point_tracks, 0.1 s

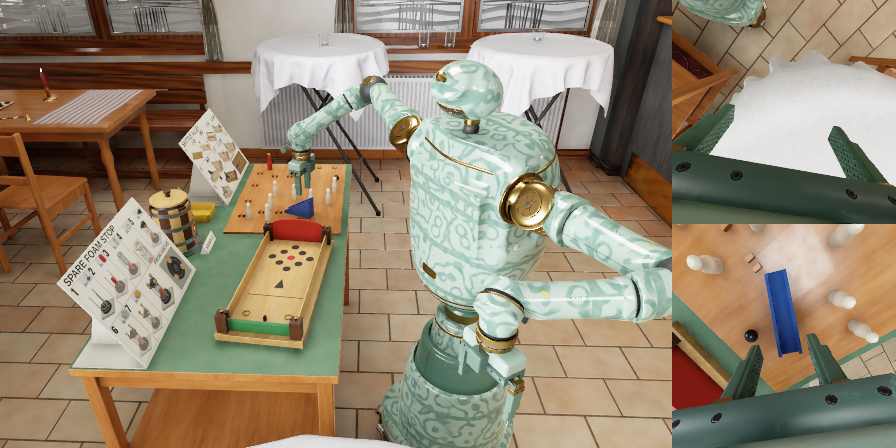R -119 -130 1841, 1 86 50, 44 -46 77, 52. L 277 307 936, 2 86 51, 45 44 -77, 110. Base. Camera 942, -2 -86 -51
0: (300.7, 156.8, 1.780)
1: (297.3, 191.5, 1.813)
2: (307.1, 183.5, 1.869)
10: (493.8, 340.5, 0.875)
11: (510.0, 414.6, 0.885)
12: (461.9, 365.5, 0.986)
base: (0.000, 0.000, 0.000)

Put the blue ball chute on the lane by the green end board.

0: (301.3, 159.2, 1.789)
1: (297.6, 193.6, 1.822)
2: (307.4, 185.7, 1.877)
10: (493.8, 340.8, 0.875)
11: (510.0, 414.9, 0.885)
12: (461.9, 365.7, 0.986)
